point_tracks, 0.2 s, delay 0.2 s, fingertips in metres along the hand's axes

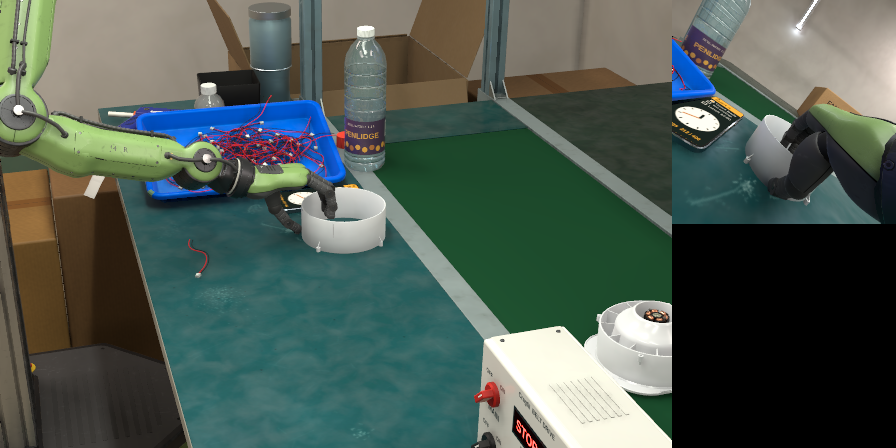R -42 -12 1770, 47 73 50, 84 -55 1, 42, tips 15 18 124, 21 75 125, 4 75 125, -12 76 122. Camera 781, 0 -90 -43
0: (273.5, 161.0, 1.710)
1: (293.8, 226.0, 1.769)
2: (325.1, 205.4, 1.770)
3 thumb: (0.015, 0.018, 0.124)
4 index: (0.021, 0.075, 0.125)
5 middle: (0.004, 0.075, 0.125)
6 ring: (-0.012, 0.076, 0.122)

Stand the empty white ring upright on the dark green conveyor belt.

0: (265.7, 165.4, 1.693)
1: (286.2, 230.4, 1.754)
2: (317.3, 209.1, 1.757)
3 thumb: (0.015, 0.018, 0.125)
4 index: (0.021, 0.076, 0.125)
